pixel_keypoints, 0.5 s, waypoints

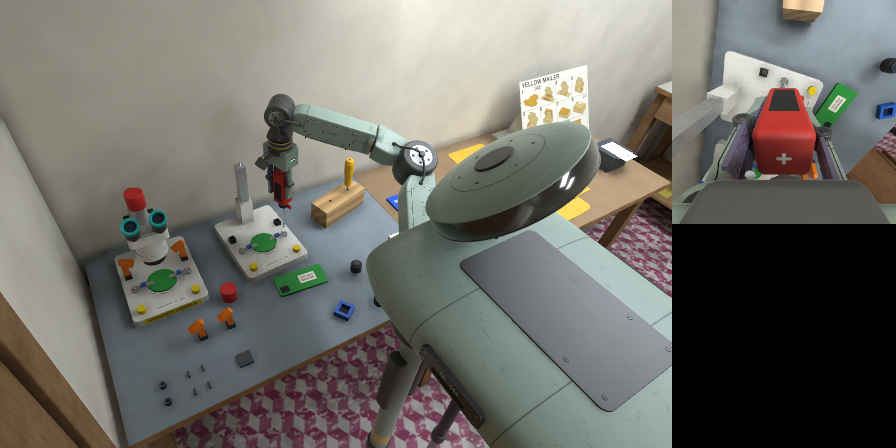R -156 -101 1276, -7 72 69, 78 47 -41, 41. Base. Camera 1036, 6 -72 -69

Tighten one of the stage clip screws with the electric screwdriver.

R444399505438444504452456507 B500500500
